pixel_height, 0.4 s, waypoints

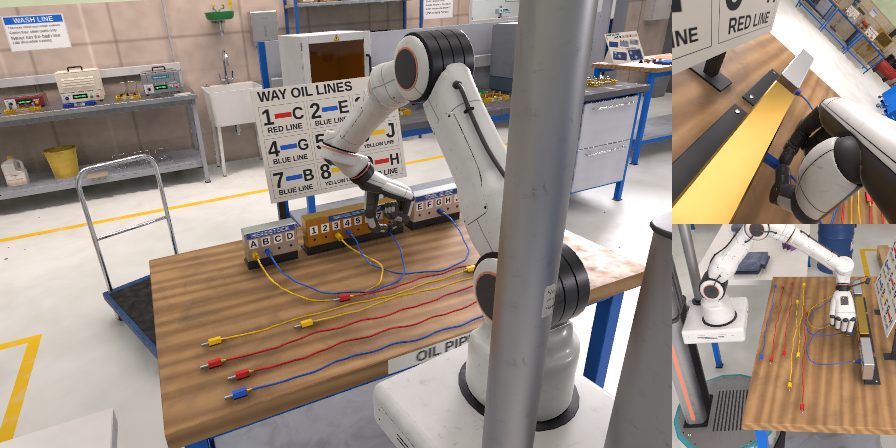R 108 544 1147, 1 100 -3, 91 0 41, 0, tips 25 55 155, 27 75 157, 10 64 89, -14 61 80, -31 59 73. Base. Camera 590, -3 41 91, 100 6 0

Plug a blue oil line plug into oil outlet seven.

R387231046500500500500t502509495i501493496m500500500r499501500l500500501 B500500500
